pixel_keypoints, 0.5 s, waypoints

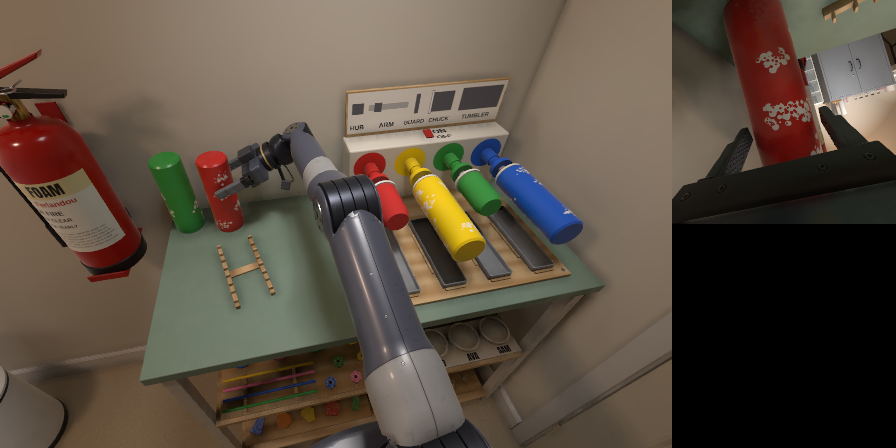R -287 -106 819, -89 43 14, 22 68 -70, 88. Base. Head -12 44. Camera 637, 0 -72 -70

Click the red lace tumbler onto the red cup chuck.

R421408503381423504379461504 B500500500
